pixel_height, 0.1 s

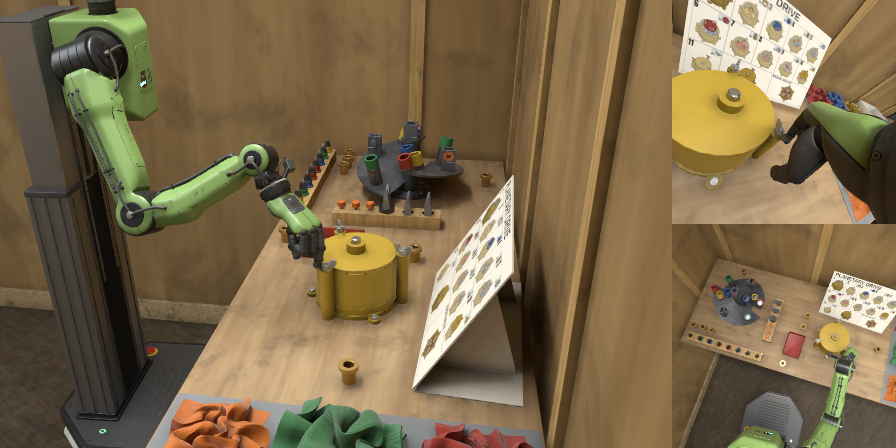R -77 644 1175, 0 100 0, 75 0 -66, 25, tips 15 20 124, 13 77 125, 7 43 74, -10 40 66. Base. Camera 782, -1 44 90, 100 2 0

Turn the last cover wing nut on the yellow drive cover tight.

R305254141501500500485t500497500i506470492m500500500r500500500 B500500500
